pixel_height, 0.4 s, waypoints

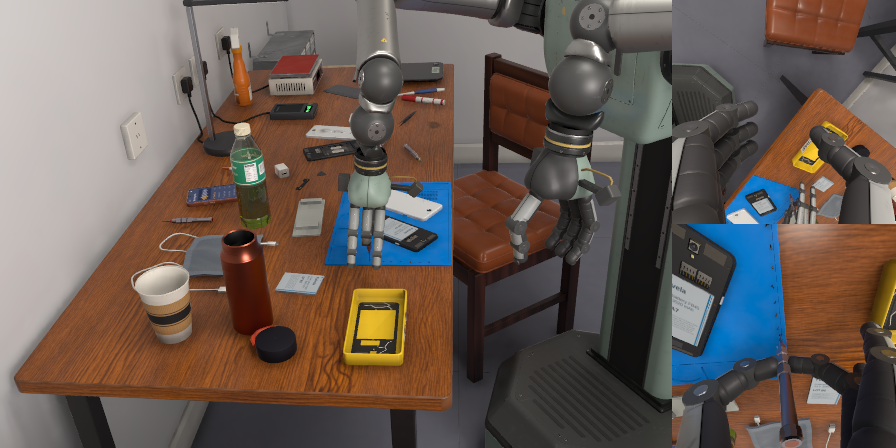R 4 708 1180, -9 100 1, -13 0 -99, 5, tips 0 -13 129, 23 81 144, 0 10 131, -23 81 144. L 245 554 862, -16 98 -8, -90 -18 -40, 52, tips 0 36 145, 23 -34 146, 0 -34 146, -23 -34 146. Base. Camera 770, -4 49 87, 100 8 0

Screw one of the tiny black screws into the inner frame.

R368238060500501500495t500522481i500501500m500467471r500501500 L542248216500500500499t500500500i500500500m500500500r500500500 B500500500
